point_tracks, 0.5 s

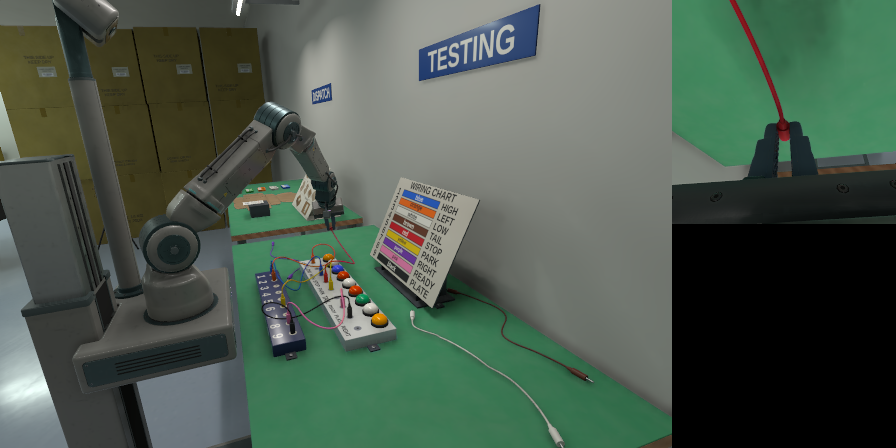R -20 9 1393, 10 70 70, -99 16 -1, 10. Base. Camera 514, -6 -96 -28
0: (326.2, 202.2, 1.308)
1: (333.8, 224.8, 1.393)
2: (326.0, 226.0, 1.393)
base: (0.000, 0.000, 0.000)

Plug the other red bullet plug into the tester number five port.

0: (310.8, 187.5, 1.226)
1: (321.4, 217.8, 1.281)
2: (315.8, 219.4, 1.279)
